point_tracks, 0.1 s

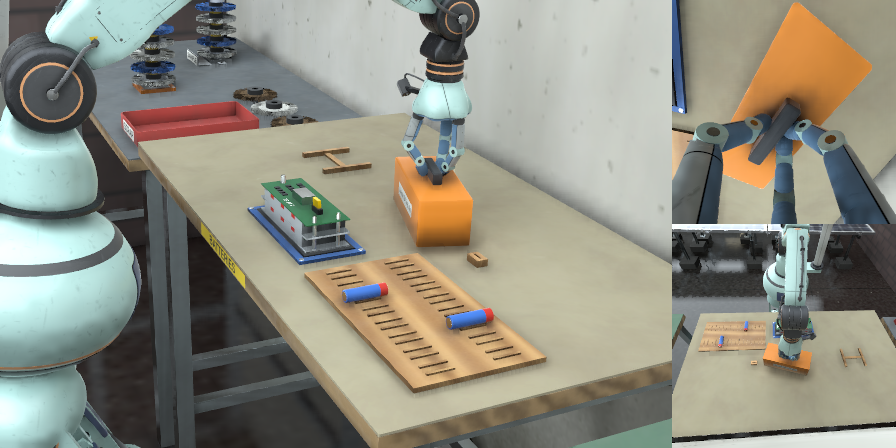R 167 -93 1585, -3 92 40, 99 -4 17, 7, tips 0 -23 146, 5 4 146, -6 3 146. Base. Camera 629, 2 -92 -39
0: (441.9, 95.1, 1.538)
1: (428.5, 166.4, 1.583)
2: (444.7, 165.8, 1.588)
3: (0.000, -0.023, 0.146)
4: (0.005, 0.004, 0.146)
5: (-0.006, 0.003, 0.146)
base: (0.000, 0.000, 0.000)

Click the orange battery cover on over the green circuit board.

0: (443.0, 74.3, 1.524)
1: (427.8, 146.8, 1.569)
2: (447.6, 146.2, 1.574)
3: (0.000, 0.000, 0.135)
4: (-0.020, -0.011, 0.125)
5: (0.018, -0.010, 0.126)
